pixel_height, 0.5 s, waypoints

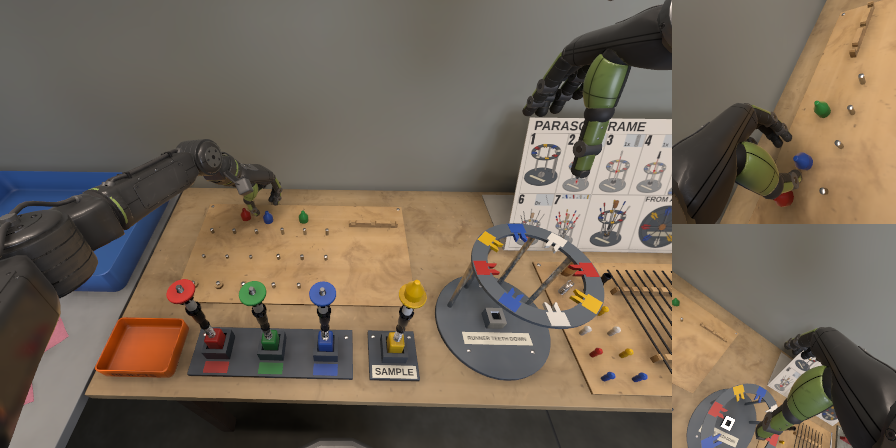R 252 210 321, 0 100 0, 0 0 100, 96, tips 15 -12 123, 21 106 124, 4 106 125, -13 107 122, -28 104 102. L -175 567 557, 0 100 0, -66 0 -75, 38, tips 15 -20 124, 24 -73 125, 6 -74 125, -10 -40 66, -22 -39 60. Base. Head 0 49. Camera 622, 0 75 66, 100 0 0

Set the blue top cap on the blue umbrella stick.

R556132412 L266213022500500500492t500497500i500504500m501503500r500500501l501500499
